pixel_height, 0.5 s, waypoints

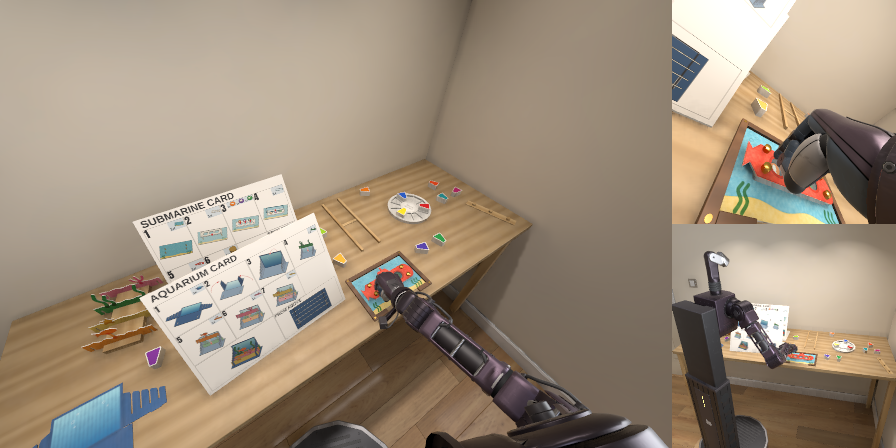R 125 672 382, -15 93 33, -28 -36 89, 0, tips 18 37 68, 15 40 105, 5 37 62, -8 33 56, -19 33 51. Base. Camera 724, 0 71 70, 100 0 0

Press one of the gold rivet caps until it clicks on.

R377289046525505513500t500500500i500500500m500500500r500500500l500500500 B500500500
